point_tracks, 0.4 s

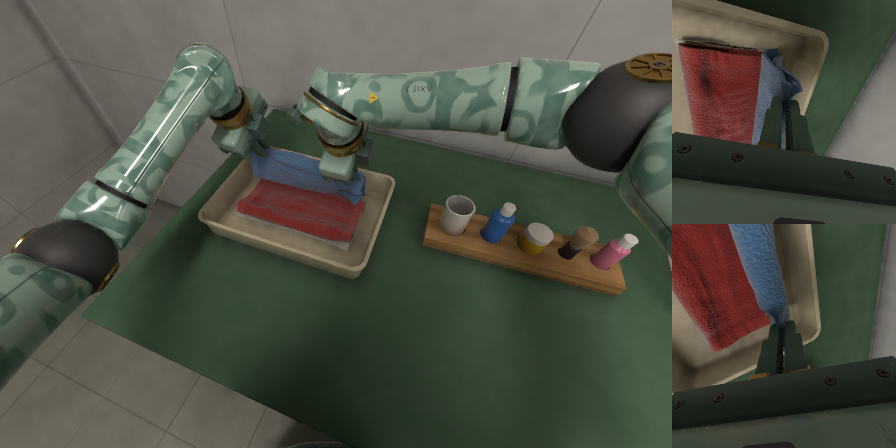R 28 -100 585, 15 26 96, 32 -93 20, 5. L -154 -156 628, 15 25 96, 33 -93 19, 6. Base. Head 0 52. Camera 1331, 0 -62 -79
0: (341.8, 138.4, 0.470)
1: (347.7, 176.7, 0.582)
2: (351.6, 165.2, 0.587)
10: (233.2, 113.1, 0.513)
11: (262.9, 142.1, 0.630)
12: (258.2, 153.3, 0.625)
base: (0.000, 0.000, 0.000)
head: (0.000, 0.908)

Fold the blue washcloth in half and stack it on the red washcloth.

0: (333.0, 171.5, 0.475)
1: (340.2, 204.2, 0.586)
2: (344.1, 193.1, 0.591)
10: (225.7, 144.3, 0.518)
11: (256.2, 169.0, 0.635)
12: (251.7, 179.6, 0.629)
head: (-0.002, 0.908)
